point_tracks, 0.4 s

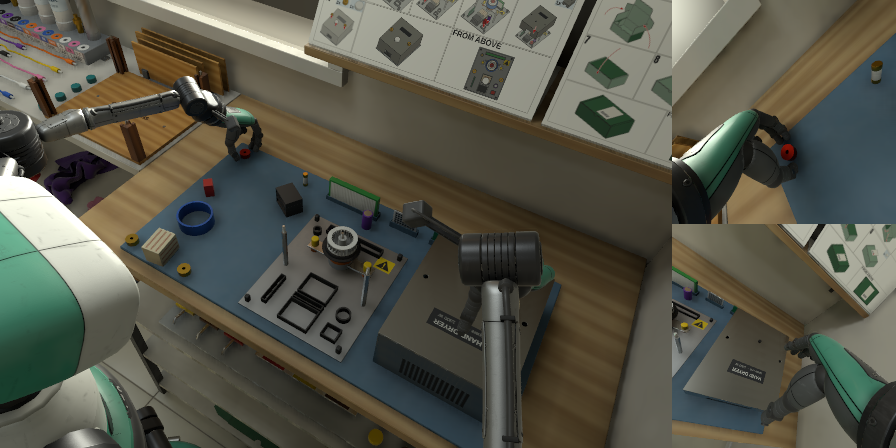R 201 98 663, -3 67 74, 65 -55 52, 96, tips 15 -12 123, 21 106 124, 4 106 125, -13 107 122, -28 104 102. L -218 -176 1195, -3 67 74, -66 55 -52, 38, tips 15 -20 124, 24 -73 126, 6 -73 126, -10 -40 66, -21 -39 60. Base. Camera 811, 4 -66 -75
0: (512.7, 238.0, 0.574)
1: (463.6, 324.9, 0.633)
2: (506.6, 270.1, 0.693)
3: (0.015, -0.012, 0.123)
4: (0.021, 0.106, 0.124)
5: (0.004, 0.106, 0.125)
6: (-0.013, 0.107, 0.122)
7: (-0.028, 0.104, 0.102)
10: (238.1, 107.7, 1.107)
11: (234.9, 155.6, 1.181)
12: (253.0, 144.3, 1.210)
13: (0.015, -0.020, 0.124)
14: (0.024, -0.073, 0.126)
15: (0.006, -0.073, 0.126)
16: (-0.010, -0.040, 0.066)
17: (-0.021, -0.039, 0.060)
base: (0.000, 0.000, 0.000)

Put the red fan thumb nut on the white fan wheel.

0: (512.8, 238.0, 0.574)
1: (463.7, 325.0, 0.633)
2: (506.7, 270.2, 0.693)
10: (238.2, 107.6, 1.106)
11: (237.1, 154.2, 1.184)
12: (251.1, 145.4, 1.207)
13: (0.015, -0.026, 0.124)
14: (0.024, -0.065, 0.125)
15: (0.006, -0.065, 0.125)
17: (-0.021, -0.039, 0.059)
